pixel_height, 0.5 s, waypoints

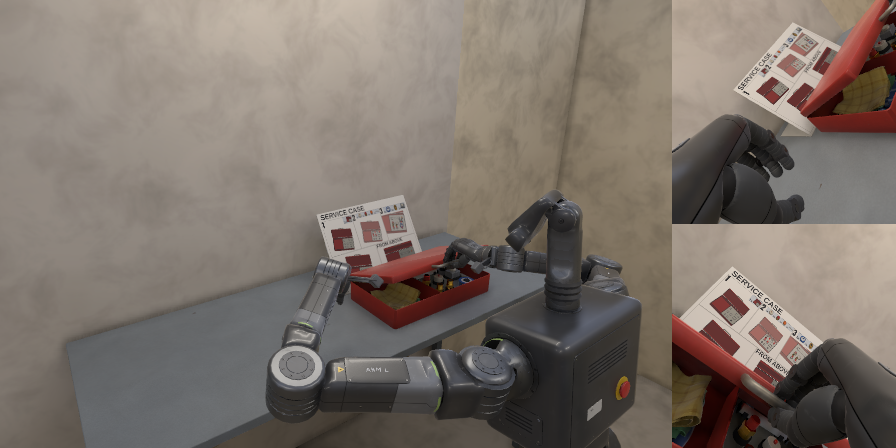R 348 609 1312, -35 78 52, -46 -63 62, 0, tips 15 38 124, 21 50 125, 4 47 124, -13 51 121, -27 50 108. L 8 590 1084, -3 92 39, -13 38 -91, 26, tips 15 -26 124, 21 -67 126, 4 -67 126, -12 -68 122, -28 -70 109. Base. Camera 782, 0 34 94, 100 1 0

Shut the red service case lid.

R450277127494500498500t499520492i500493498m501497498r501498499l499500500 L341293193500500500501t500500500i500499499m500500500r500501500l499500501 B501500500
